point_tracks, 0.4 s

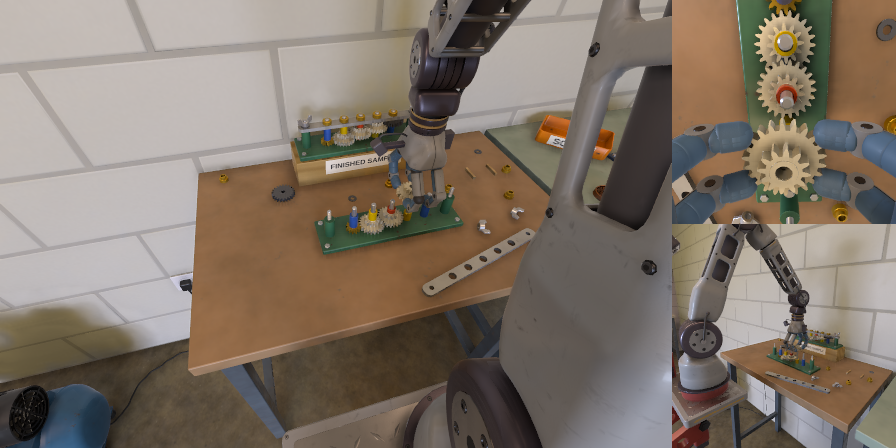R 145 -56 616, -1 68 73, -25 -71 66, 37, tips 18 -26 130, 18 26 130, -18 27 130, -18 -26 130. Base. Head -15 48. Camera 497, 0 -68 -74
0: (421.6, 141.4, 0.528)
1: (414.8, 204.4, 0.597)
2: (403.1, 185.6, 0.634)
3: (0.018, -0.026, 0.130)
4: (0.018, 0.026, 0.130)
5: (-0.018, 0.027, 0.130)
6: (-0.018, -0.026, 0.130)
base: (0.000, 0.000, 0.000)
head: (-0.265, 0.829)

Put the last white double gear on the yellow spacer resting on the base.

0: (422.7, 142.0, 0.533)
1: (414.7, 201.7, 0.607)
2: (406.0, 187.7, 0.635)
3: (0.018, -0.020, 0.128)
4: (0.018, 0.018, 0.127)
5: (-0.018, 0.018, 0.127)
6: (-0.018, -0.017, 0.127)
